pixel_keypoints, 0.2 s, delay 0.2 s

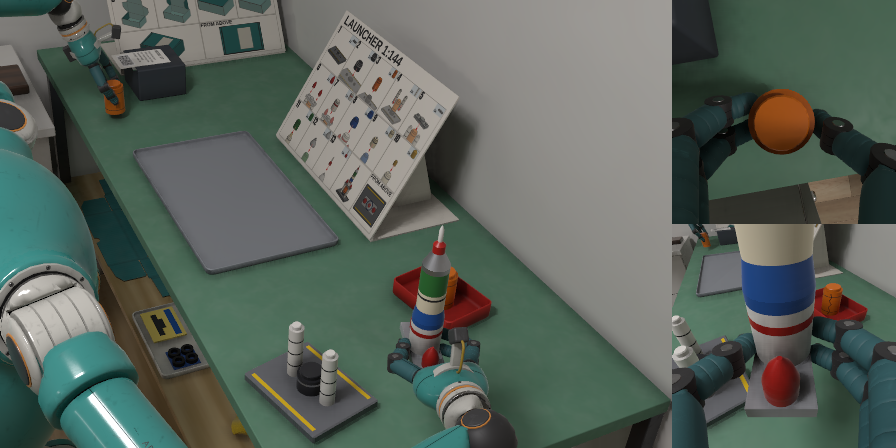R 119 160 1243, -18 -33 93, 98 -5 17, 36, tips 0 -28 145, 12 26 146, -12 25 146. L -474 -279 2001, 34 72 60, 24 55 -80, 34, tips 0 25 145, 12 -26 146, -12 -26 147. Base. Camera 1742, 6 -83 -55

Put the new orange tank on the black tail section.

R615746500573680501603677499t500513496i500489497m500491497 L250198475279278478278266473t500490497i500506499m500508498
